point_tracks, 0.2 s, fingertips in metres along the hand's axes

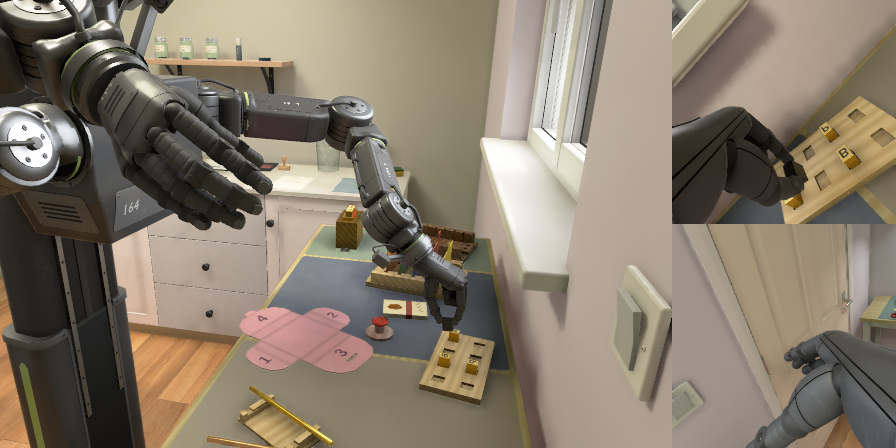R -60 -38 369, 80 51 31, 16 31 -94, 81, tips 13 -10 103, 18 89 104, 3 90 105, -11 90 102, -24 88 86. L 192 161 872, 11 95 28, -92 -1 39, 6, tips 13 -25 104, 14 -50 106, 5 -37 57, -8 -33 51, -17 -33 46. Base. Camera 513, 1 -94 -34
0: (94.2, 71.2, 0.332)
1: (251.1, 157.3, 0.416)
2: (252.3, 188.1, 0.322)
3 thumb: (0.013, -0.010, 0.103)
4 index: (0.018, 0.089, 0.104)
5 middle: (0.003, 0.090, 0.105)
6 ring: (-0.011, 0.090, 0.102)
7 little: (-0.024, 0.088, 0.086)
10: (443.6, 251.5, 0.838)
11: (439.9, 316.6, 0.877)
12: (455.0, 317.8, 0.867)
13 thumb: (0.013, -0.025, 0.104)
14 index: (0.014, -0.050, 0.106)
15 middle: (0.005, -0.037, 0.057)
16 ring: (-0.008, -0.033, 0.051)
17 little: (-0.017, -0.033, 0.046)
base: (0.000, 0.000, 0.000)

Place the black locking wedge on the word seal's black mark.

0: (94.6, 70.5, 0.332)
1: (251.1, 156.6, 0.417)
2: (252.3, 187.0, 0.322)
10: (420.8, 222.2, 0.877)
11: (429.9, 286.7, 0.907)
12: (441.0, 285.6, 0.899)
13 thumb: (0.014, -0.035, 0.102)
14 index: (0.015, -0.041, 0.103)
15 middle: (0.005, -0.037, 0.055)
16 ring: (-0.008, -0.034, 0.049)
17 little: (-0.017, -0.033, 0.045)
